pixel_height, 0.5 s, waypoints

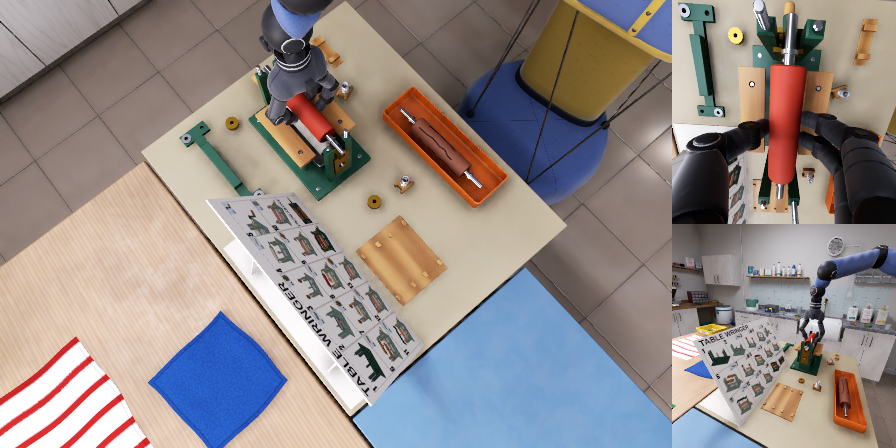R -92 951 482, 0 100 0, 77 0 64, 33, tips 0 -28 176, 15 28 178, -15 28 178. Base. Camera 1107, -3 97 25, 100 3 0

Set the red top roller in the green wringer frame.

R302108150500500500485t500528489i500478493m500478493 B500500500
